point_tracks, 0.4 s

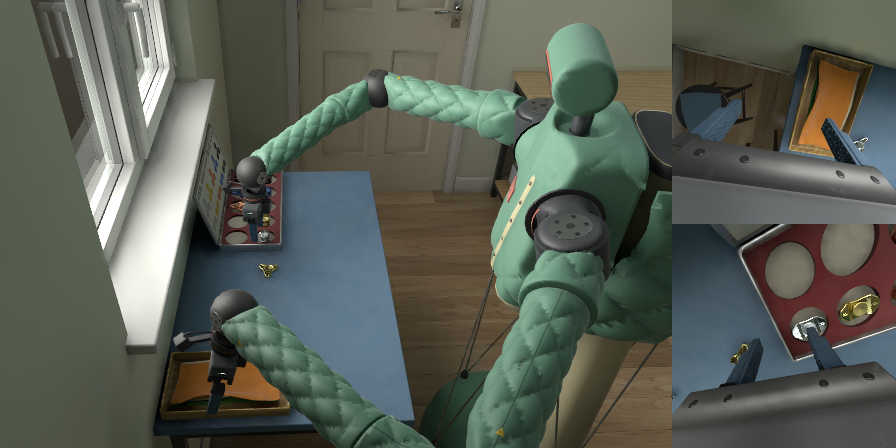R -237 19 1794, -2 78 63, 12 -62 78, 61. L -241 318 1202, -28 76 59, -5 -63 78, 110. Base. Camera 1217, 2 -78 -63
0: (253.5, 197.0, 1.719)
1: (253.0, 237.9, 1.762)
2: (259.0, 221.0, 1.825)
10: (225.5, 343.5, 1.131)
11: (218.2, 355.7, 1.253)
12: (211.5, 409.7, 1.152)
base: (0.000, 0.000, 0.000)

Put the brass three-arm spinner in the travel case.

0: (261.6, 214.7, 1.660)
1: (262.8, 257.2, 1.702)
2: (265.0, 238.2, 1.767)
10: (225.4, 343.4, 1.131)
11: (218.0, 355.5, 1.252)
12: (211.3, 409.6, 1.151)
